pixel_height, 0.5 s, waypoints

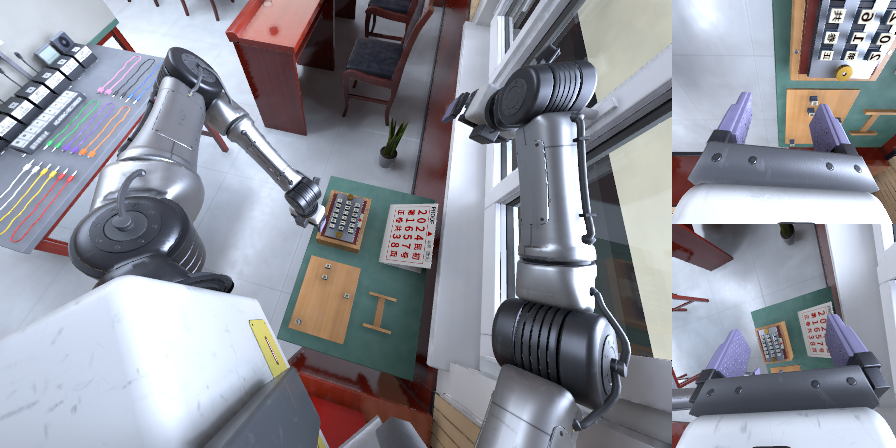R 286 357 372, 5 82 57, 91 19 -36, 94. L -86 691 289, 0 100 -1, 90 0 -43, 72. Base. Head 57 68. Camera 875, 0 93 37, 100 0 0

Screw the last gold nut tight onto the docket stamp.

R471122518500500500500 L300216196500500500517 B500500500
